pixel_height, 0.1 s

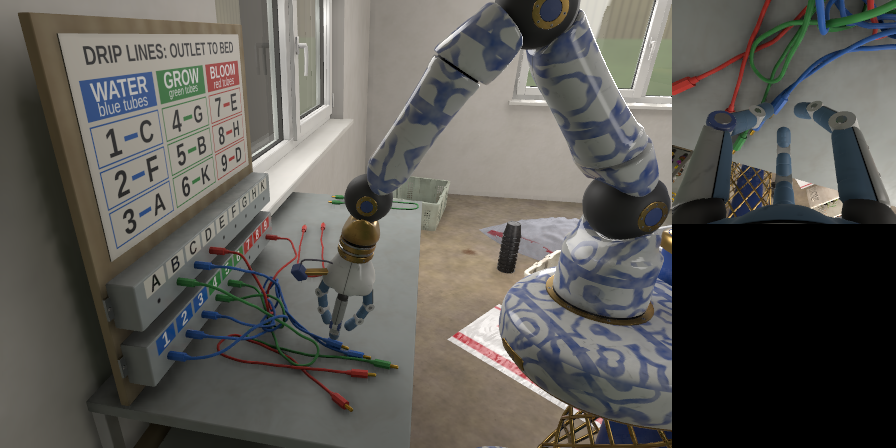R 5 476 633, -18 98 6, 21 -2 98, 28, tips 0 -22 147, 19 11 147, -19 11 147. Base. Camera 529, 0 40 92, 100 0 0

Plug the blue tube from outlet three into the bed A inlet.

R335327045i500500500m500500500
